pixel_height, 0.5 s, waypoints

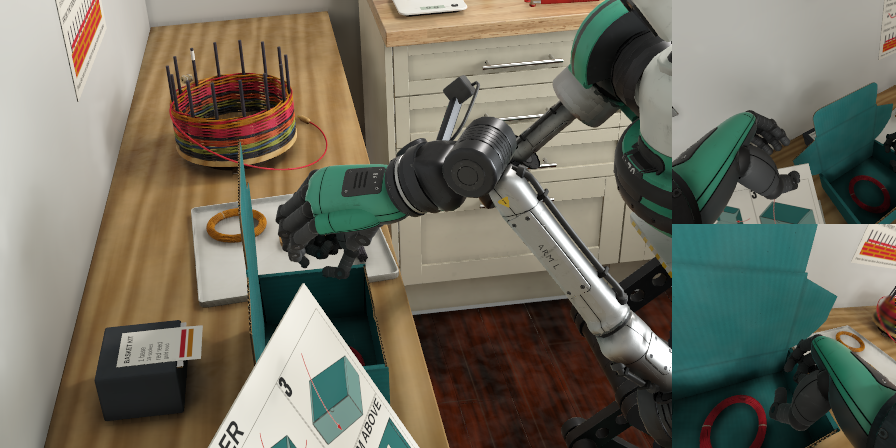R -77 732 1112, -34 88 -32, -82 -11 56, 13, tips 17 27 107, 18 66 108, 6 43 74, -10 40 66, -21 39 60. L -40 505 841, -24 88 42, 95 30 -7, 39, tips 15 -20 124, 21 -73 125, 4 -73 125, -12 -74 122, -27 -76 109. Base. Camera 856, -3 51 86, 100 6 0

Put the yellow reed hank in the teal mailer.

R303207121512502499500t500500500m500500500r500500499l500500500 L328233351500500500501t500501500i500500500m500500500r500500500l499500500
